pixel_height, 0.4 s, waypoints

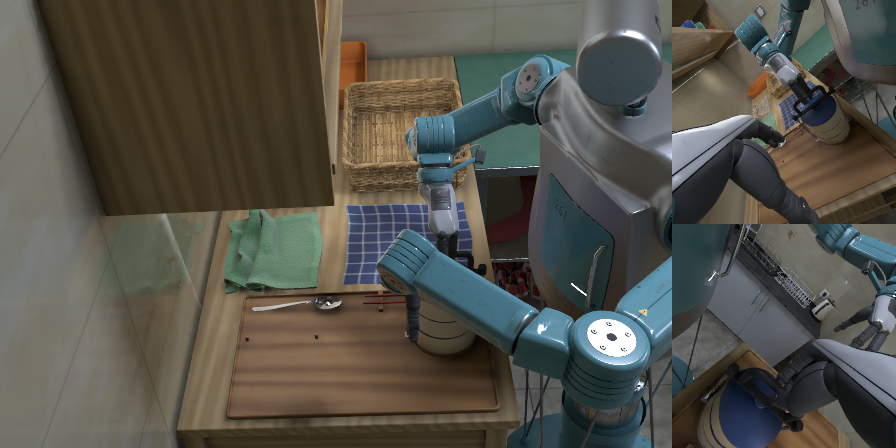R 124 1006 1133, -1 100 0, -2 0 -100, 2, tips 16 37 124, 22 54 125, 4 55 125. L 41 947 944, 0 100 0, 16 0 -99, 96, tips 15 12 123, 21 -104 125, 4 -106 125. Base. Camera 1221, -5 63 78, 100 7 0

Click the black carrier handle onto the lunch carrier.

R444259206500500500498t501517494i499489496m500496498 L405308274t500500500i500499500m500501500 B500500500
